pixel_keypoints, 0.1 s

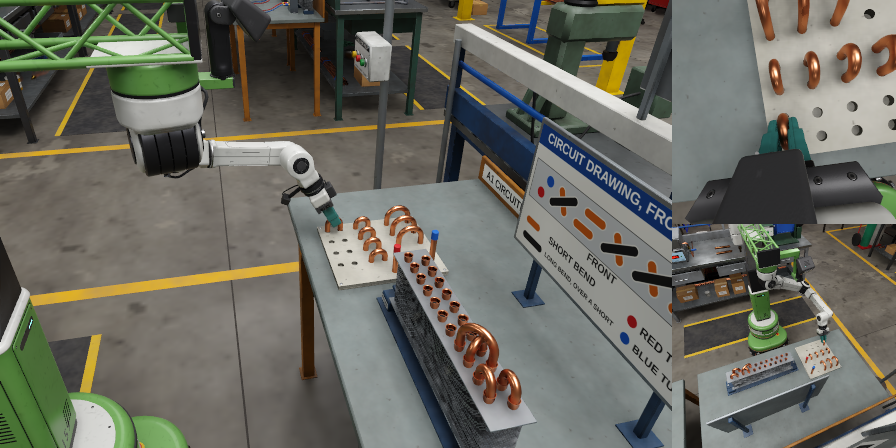R -4 -13 1513, 45 69 57, 23 53 -81, 15. Base. Camera 856, 2 -84 -55

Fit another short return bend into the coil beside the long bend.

R480434479499477476500483484 B500500500
